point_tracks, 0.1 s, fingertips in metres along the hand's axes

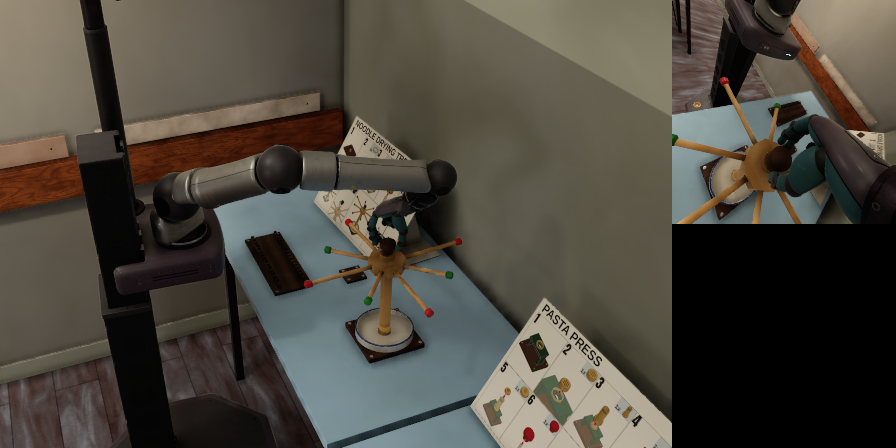R 123 44 1852, 0 84 55, -83 -31 47, 43, tips 15 18 124, 24 76 126, 6 76 126, -10 40 66, -21 39 60. Base. Camera 2115, 0 -83 -55
0: (388.7, 198.3, 1.786)
1: (398.3, 245.7, 1.837)
2: (375.5, 237.2, 1.866)
3 thumb: (0.015, 0.018, 0.124)
4 index: (0.024, 0.076, 0.126)
5 middle: (0.006, 0.076, 0.126)
6 ring: (-0.010, 0.040, 0.066)
7 little: (-0.021, 0.039, 0.060)
base: (0.000, 0.000, 0.000)

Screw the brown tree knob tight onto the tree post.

0: (388.7, 198.4, 1.786)
1: (397.2, 245.4, 1.839)
2: (376.5, 237.6, 1.866)
3 thumb: (0.015, 0.023, 0.124)
4 index: (0.024, 0.070, 0.126)
5 middle: (0.006, 0.071, 0.126)
7 little: (-0.022, 0.039, 0.060)
